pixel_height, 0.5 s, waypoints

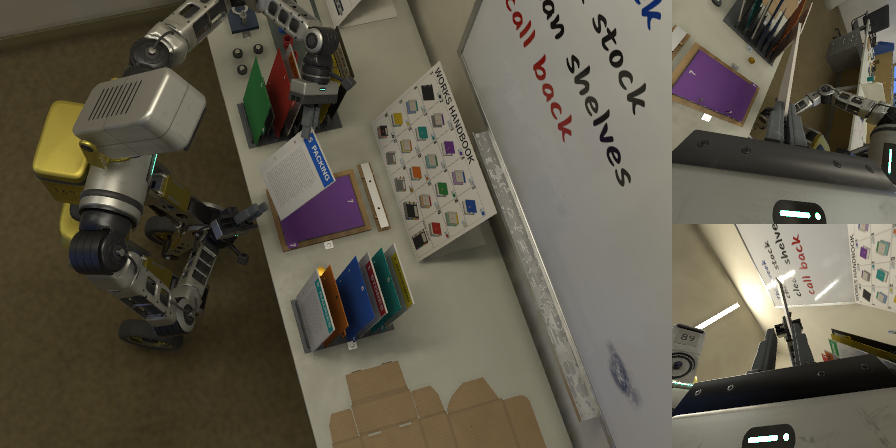R -80 1778 691, 64 -74 20, 64 66 38, 22. L 36 1589 805, -11 63 -77, -71 -59 -37, 4. Base. Camera 1916, 6 94 35, 100 -6 0

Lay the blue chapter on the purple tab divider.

R256207141501500497503 L310138331498497508496 B500500500
